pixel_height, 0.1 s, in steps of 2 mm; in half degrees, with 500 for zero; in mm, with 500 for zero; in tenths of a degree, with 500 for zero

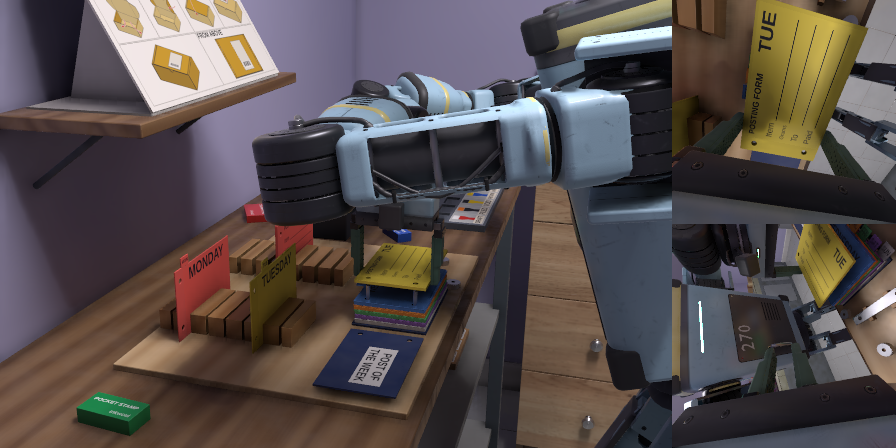R 156 306 1280, 48 32 -82, -28 94 21, 22. L 87 421 1074, 0 100 0, 95 0 -32, 104. Base. Camera 1357, 0 31 95, 100 0 0

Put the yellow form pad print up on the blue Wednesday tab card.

R429160526 L395272466500500500490
